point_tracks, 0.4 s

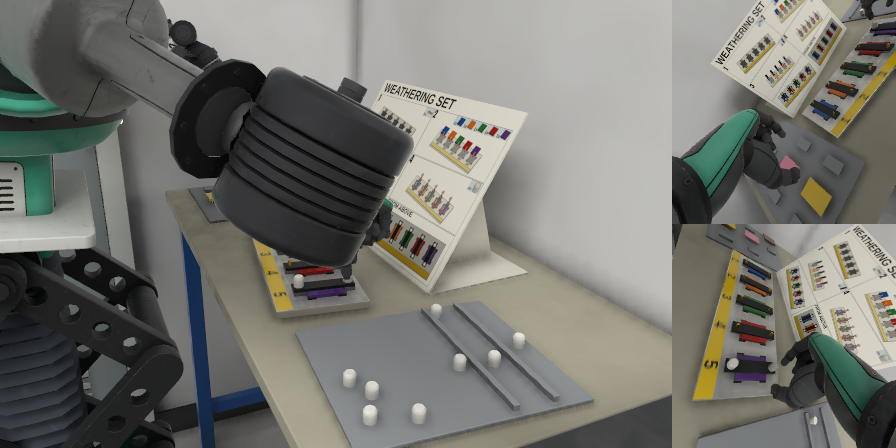R 20 54 841, 0 93 36, 21 -35 91, 19, tips 15 24 124, 15 72 125, 6 44 74, -10 40 66, -21 39 59. L -195 -176 1192, 0 94 35, -99 -4 10, 35, tips 15 -12 124, 15 -81 126, 7 -43 74, -10 -40 66, -21 -39 60. Base. Camera 413, 0 -94 -35
0: (349.4, 180.7, 0.798)
1: (346.2, 266.7, 0.823)
2: (351.3, 255.5, 0.859)
3: (0.015, 0.024, 0.124)
4: (0.015, 0.072, 0.125)
5: (0.006, 0.044, 0.074)
6: (-0.010, 0.040, 0.066)
7: (-0.021, 0.039, 0.059)
10: (235.6, 76.2, 1.150)
11: (225.8, 136.3, 1.195)
12: (252.2, 137.0, 1.190)
13: (0.015, -0.012, 0.124)
14: (0.015, -0.081, 0.126)
15: (0.007, -0.043, 0.074)
16: (-0.010, -0.040, 0.066)
17: (-0.021, -0.039, 0.060)
base: (0.000, 0.000, 0.000)

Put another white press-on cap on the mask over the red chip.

0: (388.8, 174.6, 0.774)
1: (387.9, 264.1, 0.797)
2: (383.6, 251.5, 0.836)
3: (0.015, 0.021, 0.124)
4: (0.015, 0.074, 0.125)
7: (-0.021, 0.039, 0.060)
10: (235.5, 76.0, 1.150)
11: (225.6, 136.1, 1.195)
12: (252.2, 136.8, 1.189)
16: (-0.010, -0.040, 0.065)
